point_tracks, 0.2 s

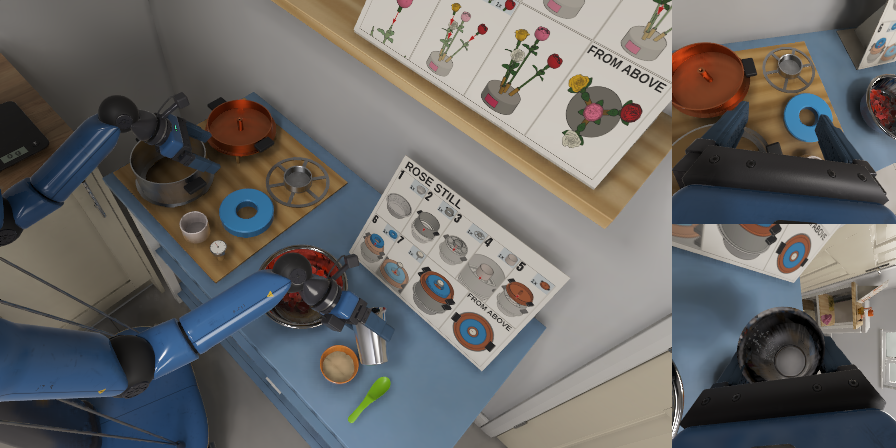R 80 220 972, 73 57 38, 52 -9 -85, 73. L -304 -172 1125, 61 22 76, 33 80 -50, 94. Base. Camera 1050, 6 -55 -83
0: (331.2, 299.6, 0.927)
1: (360.9, 327.3, 1.012)
2: (387.4, 331.8, 0.932)
10: (163.0, 132.1, 1.033)
11: (212.4, 168.5, 1.096)
12: (202.9, 134.0, 1.153)
base: (0.000, 0.000, 0.000)

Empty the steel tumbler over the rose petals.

0: (342.6, 311.5, 0.914)
1: (372.5, 332.4, 1.004)
2: (396.6, 343.3, 0.932)
10: (163.0, 132.2, 1.033)
11: (212.3, 168.5, 1.096)
12: (202.8, 134.0, 1.153)
